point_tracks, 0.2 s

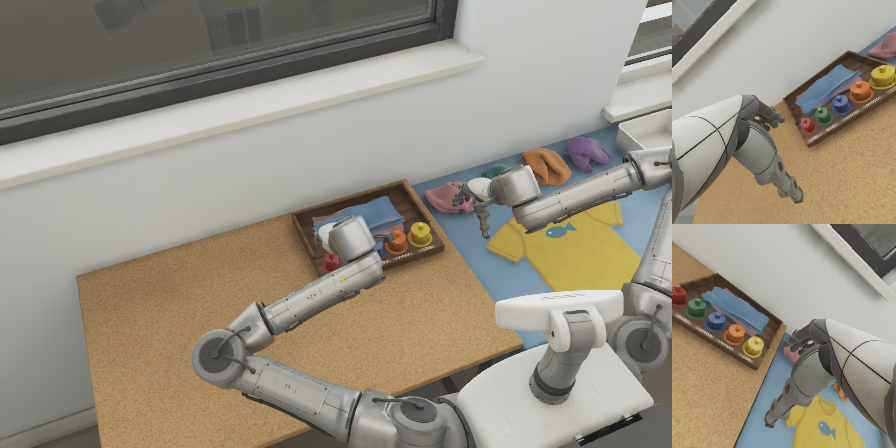R 335 -16 1538, 1 67 74, -37 -69 62, 104, tips 9 -10 133, 25 112 135, 7 113 135, -11 113 131. L 8 85 1452, 1 67 74, 38 68 -63, 104, tips 9 10 133, 25 -112 135, 7 -113 135, -11 -113 132. Base. Camera 1338, -2 -68 -73
0: (477.5, 181.9, 1.449)
1: (482.6, 234.0, 1.500)
2: (457.2, 200.2, 1.577)
3: (0.009, -0.010, 0.133)
4: (0.025, 0.112, 0.135)
5: (0.007, 0.113, 0.135)
6: (-0.011, 0.113, 0.131)
10: (338.0, 225.2, 1.363)
11: (348.8, 278.8, 1.413)
12: (328.7, 240.9, 1.491)
13: (0.009, 0.010, 0.133)
14: (0.025, -0.112, 0.135)
15: (0.007, -0.113, 0.135)
16: (-0.011, -0.113, 0.132)
base: (0.000, 0.000, 0.000)

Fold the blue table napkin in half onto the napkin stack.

0: (482.0, 184.0, 1.442)
1: (487.5, 236.5, 1.491)
2: (461.6, 202.7, 1.570)
3: (0.008, -0.010, 0.133)
4: (0.025, 0.113, 0.135)
10: (338.0, 228.7, 1.354)
11: (349.2, 282.9, 1.402)
12: (329.0, 245.0, 1.481)
